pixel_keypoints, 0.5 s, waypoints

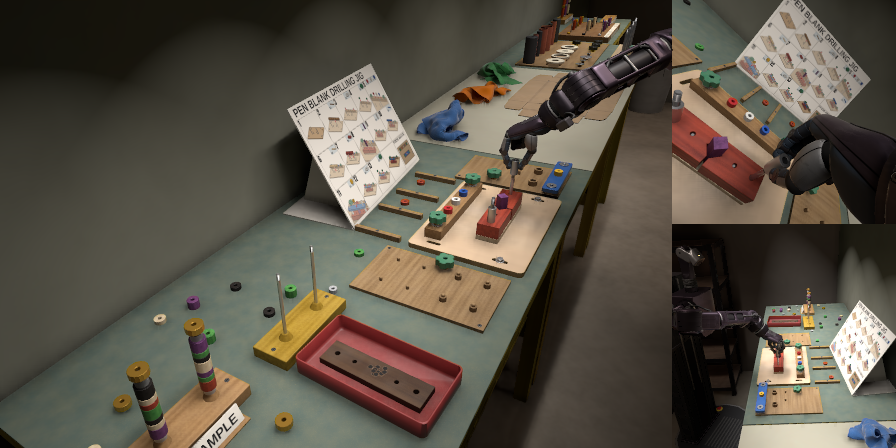R 394 -132 1129, 1 85 52, -84 -28 46, 9, tips 13 28 104, 20 50 105, 6 49 105, -8 35 48, -18 34 43. Base. Camera 588, -5 -86 -51

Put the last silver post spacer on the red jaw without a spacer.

R686338505681417506672414502t501511496i499493498m500495498r500500500l500500500 B500500500
